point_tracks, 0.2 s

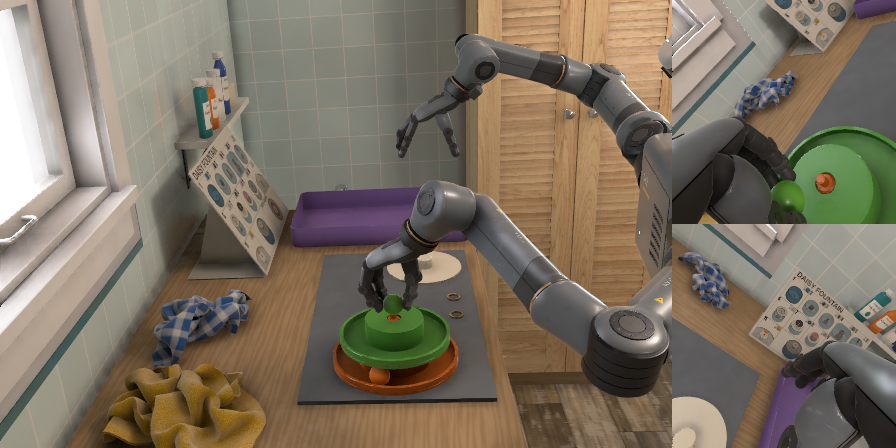R 207 -163 1682, 4 91 41, -98 -4 18, 96, tips 17 -13 122, 29 106 123, 6 107 125, -18 107 121. L 99 131 1309, 8 92 38, 87 12 -47, 29, tips 16 -22 123, 25 -66 125, 6 -68 125, -14 -60 121. Camera 776, -7 -92 -38
0: (428.1, 97.3, 1.633)
1: (453.7, 150.4, 1.672)
2: (401.6, 149.3, 1.693)
3: (0.017, -0.013, 0.122)
4: (0.029, 0.106, 0.123)
5: (0.006, 0.107, 0.125)
6: (-0.018, 0.107, 0.121)
10: (388.5, 235.0, 1.263)
11: (405.0, 300.6, 1.297)
12: (379.5, 295.9, 1.320)
13: (0.016, -0.022, 0.123)
14: (0.025, -0.066, 0.125)
15: (0.006, -0.068, 0.125)
16: (-0.014, -0.060, 0.121)

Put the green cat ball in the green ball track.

0: (428.2, 96.5, 1.633)
1: (453.5, 149.9, 1.672)
2: (401.4, 148.4, 1.693)
10: (377.4, 248.3, 1.243)
11: (390.2, 313.9, 1.280)
12: (372.4, 310.5, 1.296)
13: (0.019, -0.036, 0.120)
14: (0.024, -0.057, 0.123)
15: (0.006, -0.063, 0.124)
